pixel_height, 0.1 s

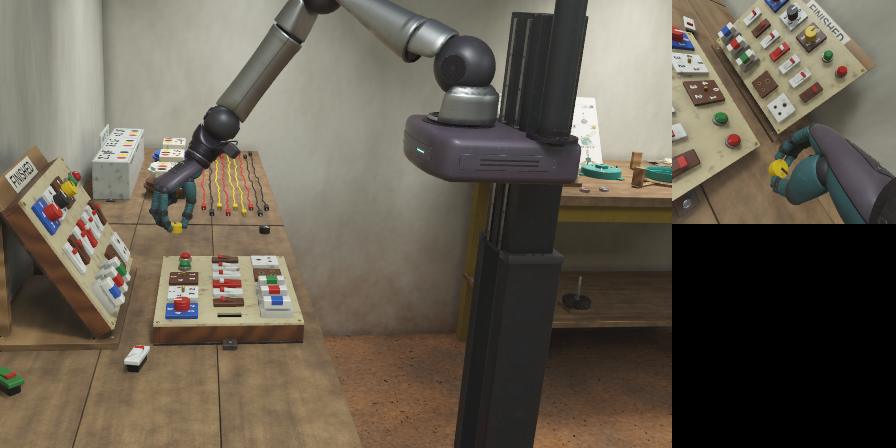R -313 465 1503, 0 100 0, -81 0 -59, 19, tips 15 28 125, 24 63 126, 6 62 125, -10 42 56, -22 41 51. Base. Camera 559, 2 28 96, 100 -6 0

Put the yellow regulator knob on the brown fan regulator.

R175227094500475500485t501513497i499493498m500495498r500499500l500500500 B500500500
